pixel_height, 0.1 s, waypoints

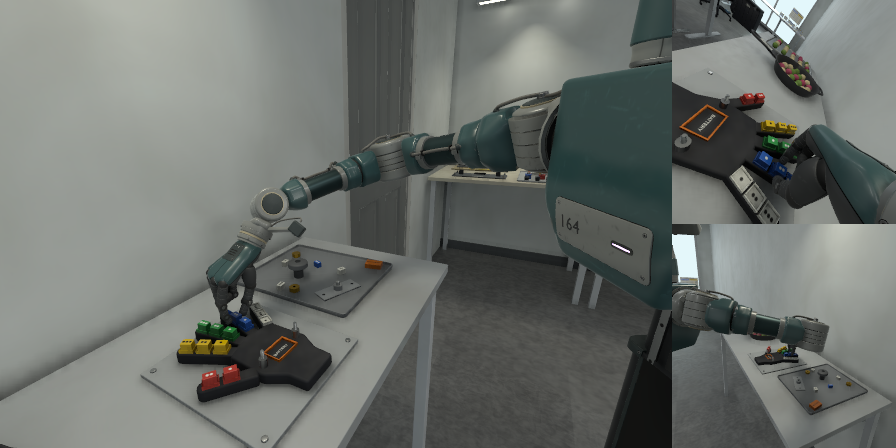R -206 359 549, -5 100 -6, -62 -8 -78, 8, tips 14 31 123, 15 64 126, 7 45 63, -10 43 56, -22 41 51. Base. Camera 407, -1 31 95, 100 3 0

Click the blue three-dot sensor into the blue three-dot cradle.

R235310053500500500502t500499500i500501500m500500505r500499505l500498503 B500499500
